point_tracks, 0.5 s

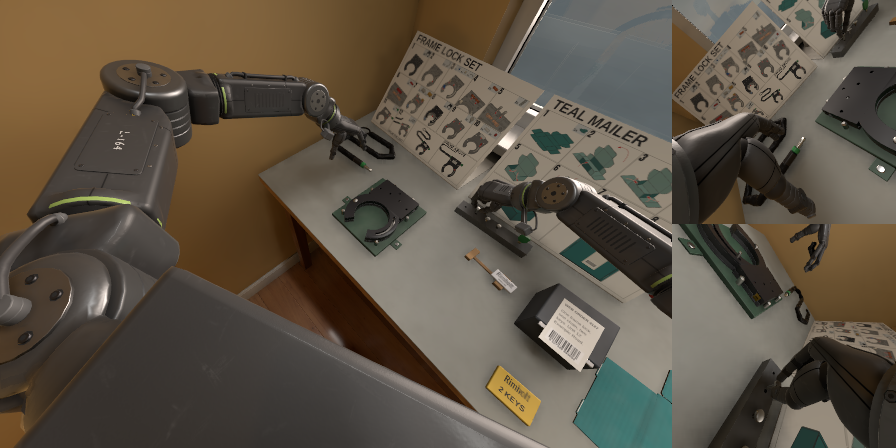R 389 -45 665, 13 35 93, -68 -65 34, 1, tips 12 29 104, 13 49 105, 6 37 58, -9 34 51, -18 34 46. L 33 -207 696, 0 54 84, -90 37 -24, 81, tips 13 11 103, 20 -89 104, 6 -90 105, -9 -33 55, -18 -33 50. Base. Camera 1369, 0 -54 -84
0: (500.2, 184.5, 0.553)
1: (481.5, 209.0, 0.661)
2: (474.8, 204.2, 0.668)
3: (0.012, 0.029, 0.104)
4: (0.013, 0.049, 0.105)
5: (0.006, 0.037, 0.058)
6: (-0.009, 0.034, 0.051)
7: (-0.018, 0.034, 0.046)
10: (348.7, 111.2, 0.595)
11: (330.8, 155.5, 0.684)
12: (362.2, 144.9, 0.708)
13: (0.013, 0.011, 0.103)
14: (0.020, -0.089, 0.104)
15: (0.006, -0.090, 0.105)
16: (-0.009, -0.033, 0.055)
17: (-0.018, -0.033, 0.050)
base: (0.000, 0.000, 0.000)

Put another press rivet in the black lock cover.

0: (457.5, 165.8, 0.546)
1: (444.8, 193.2, 0.655)
2: (438.7, 188.6, 0.661)
3: (0.013, 0.035, 0.103)
4: (0.014, 0.045, 0.104)
5: (0.005, 0.037, 0.058)
10: (348.6, 111.2, 0.595)
11: (330.7, 155.5, 0.684)
12: (362.0, 144.9, 0.708)
13: (0.012, 0.011, 0.103)
